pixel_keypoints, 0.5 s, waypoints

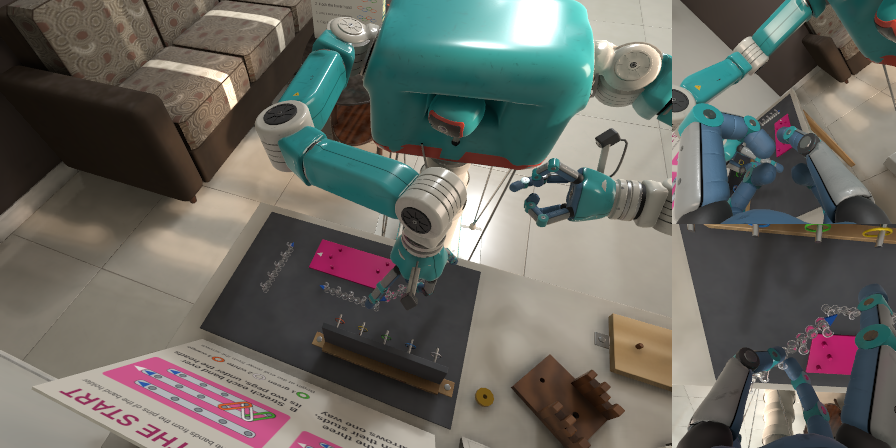R 132 100 638, 6 59 80, -46 -70 55, 2, tips 0 -7 123, 85 0 117, 0 8 123, -84 0 117. L 295 -58 604, -91 -16 39, 35 -80 49, 6, tips 0 0 123, 19 0 91, 0 -19 91, -19 0 91. Base. Camera 649, -6 -59 -80

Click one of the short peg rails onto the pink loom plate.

R526499559525564553527552548t500506497i497500502m500491496r502500501 L766460500680434502678456498t500500500i500500500m500500500r500500500 B500500500
